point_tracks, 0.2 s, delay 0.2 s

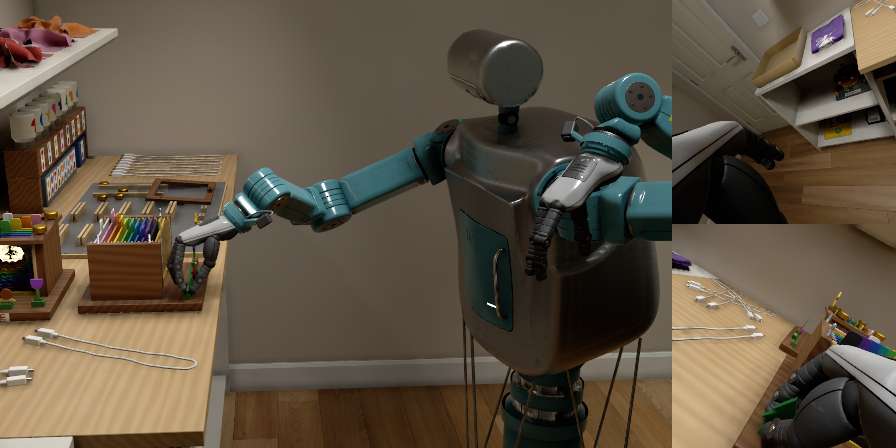R -267 111 1637, -21 98 2, -97 -20 -14, 2, tips 16 38 125, 24 56 125, 6 54 123. L 296 44 1188, 0 95 30, 73 -20 65, 96, tips 15 12 123, 21 -106 124, 4 -106 125. Base. Camera 638, 1 -96 -30
0: (201.3, 219.4, 1.634)
1: (193.8, 285.3, 1.638)
2: (181.9, 283.0, 1.635)
3: (0.016, 0.038, 0.125)
4: (0.024, 0.056, 0.125)
5: (0.006, 0.054, 0.123)
10: (567.3, 167.8, 1.152)
11: (584.1, 247.0, 1.226)
12: (534.0, 266.8, 1.150)
13: (0.015, 0.012, 0.123)
14: (0.021, -0.106, 0.124)
15: (0.004, -0.106, 0.125)
base: (0.000, 0.000, 0.000)

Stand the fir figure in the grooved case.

0: (200.7, 222.3, 1.636)
1: (195.8, 288.6, 1.641)
2: (179.5, 285.6, 1.637)
3: (0.016, 0.035, 0.125)
4: (0.024, 0.059, 0.125)
5: (0.006, 0.061, 0.125)
10: (566.7, 167.9, 1.152)
11: (583.7, 247.0, 1.226)
12: (533.6, 266.9, 1.150)
